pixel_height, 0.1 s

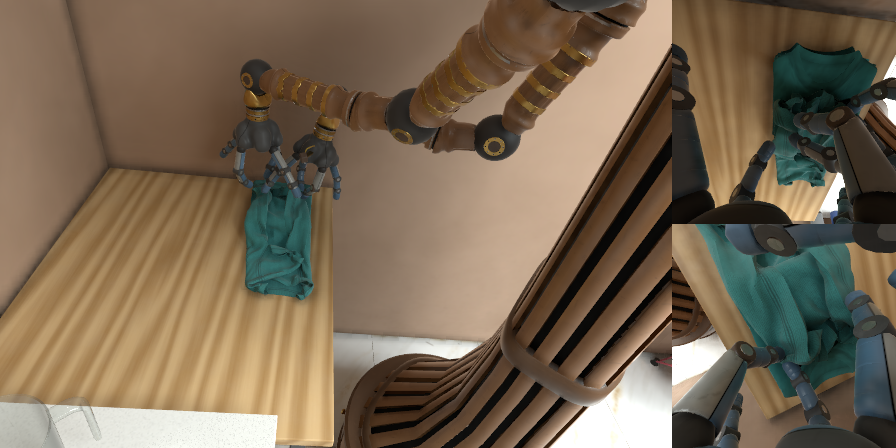R -11 744 1040, -23 96 -16, -40 5 91, 2, tips 0 -12 176, 116 0 177, 0 10 175, -116 0 177. L -137 694 1016, 2 100 -6, 63 3 78, 45, tips 0 33 179, 145 0 158, 0 -32 178, -146 0 157. Camera 827, 7 63 77, 99 -12 0

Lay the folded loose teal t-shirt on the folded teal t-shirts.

R302191083500500500498t500501499i500500500m500499499r501500500 L256172149500500500501t500500500i500500500m500500500r500500500
